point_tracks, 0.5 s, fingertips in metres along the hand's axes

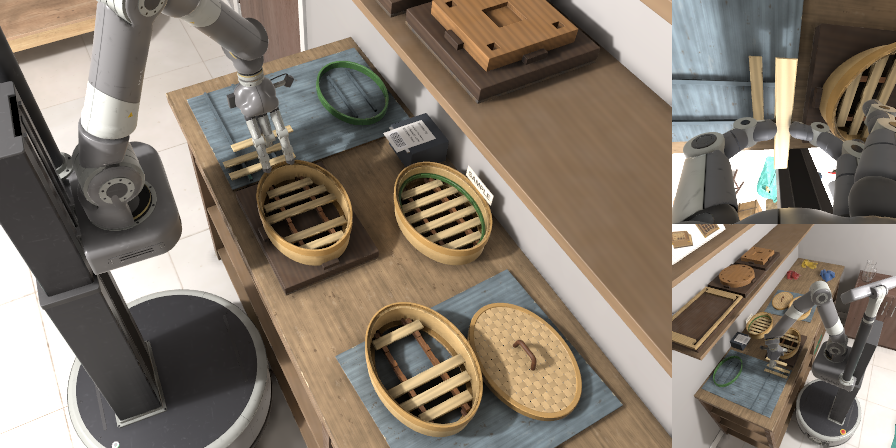R -184 -215 1680, 6 68 73, 43 64 -64, 14, tips 0 -21 158, 30 107 169, 0 16 160, -30 108 169. Base. Camera 2134, 0 -61 -79
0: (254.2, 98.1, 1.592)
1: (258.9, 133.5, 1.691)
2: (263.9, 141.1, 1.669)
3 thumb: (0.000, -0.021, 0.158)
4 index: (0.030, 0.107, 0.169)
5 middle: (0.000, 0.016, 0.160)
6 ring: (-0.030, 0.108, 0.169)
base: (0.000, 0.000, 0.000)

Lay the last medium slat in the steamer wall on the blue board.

0: (286.2, 134.0, 1.499)
1: (290.0, 170.5, 1.593)
2: (293.4, 175.6, 1.581)
3 thumb: (0.000, -0.019, 0.157)
4 index: (0.030, 0.108, 0.169)
5 middle: (0.000, 0.014, 0.159)
6 ring: (-0.030, 0.109, 0.170)
